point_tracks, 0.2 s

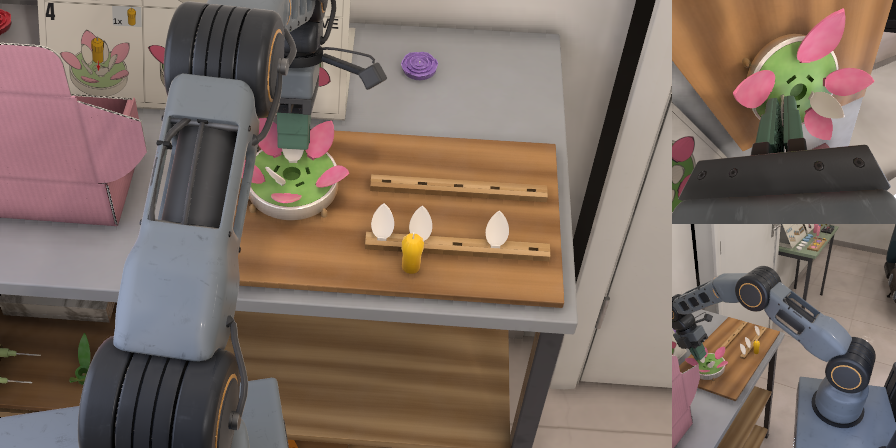R -53 -110 1383, -3 88 47, -8 46 -88, 5. Camera 1069, 0 -64 -77
0: (293.7, 44.8, 1.327)
1: (294.0, 132.1, 1.394)
2: (291.7, 139.8, 1.372)

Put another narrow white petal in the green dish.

0: (293.7, 44.9, 1.327)
1: (294.7, 129.9, 1.400)
2: (291.0, 142.4, 1.365)
